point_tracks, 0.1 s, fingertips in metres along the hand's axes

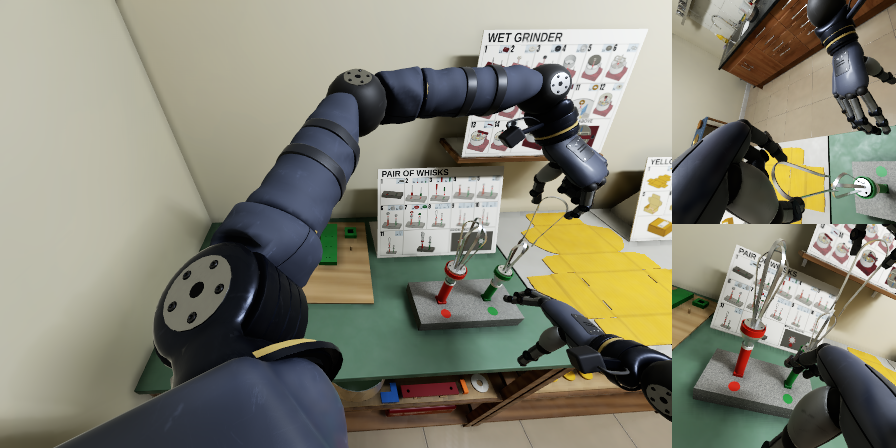R 361 206 506, -24 51 83, 18 -81 56, 96, tips 15 -12 123, 21 106 124, 4 106 125, -13 107 122, -28 104 102. L 427 -36 500, 20 62 76, -60 -54 60, 27, tips 15 -18 124, 15 -76 125, 6 -45 63, -10 -43 56, -22 -42 51. Base. Head 61 42. Camera 681, 0 -75 -67
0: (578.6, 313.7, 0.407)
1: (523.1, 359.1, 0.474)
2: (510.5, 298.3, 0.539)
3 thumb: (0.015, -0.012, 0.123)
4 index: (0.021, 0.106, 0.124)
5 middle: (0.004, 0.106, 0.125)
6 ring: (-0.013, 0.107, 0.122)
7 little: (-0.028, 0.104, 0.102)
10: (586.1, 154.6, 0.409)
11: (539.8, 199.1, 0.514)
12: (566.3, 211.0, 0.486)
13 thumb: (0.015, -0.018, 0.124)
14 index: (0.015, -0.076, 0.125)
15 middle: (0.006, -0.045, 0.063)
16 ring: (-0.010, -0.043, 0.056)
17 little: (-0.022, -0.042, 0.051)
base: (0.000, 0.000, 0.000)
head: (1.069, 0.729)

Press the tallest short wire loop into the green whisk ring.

0: (577.5, 313.3, 0.408)
1: (522.3, 358.7, 0.475)
2: (509.8, 298.1, 0.539)
10: (564.1, 182.4, 0.445)
11: (529.1, 220.6, 0.546)
12: (545.4, 228.8, 0.526)
13 thumb: (0.016, -0.029, 0.122)
14 index: (0.016, -0.064, 0.123)
17 little: (-0.021, -0.041, 0.051)
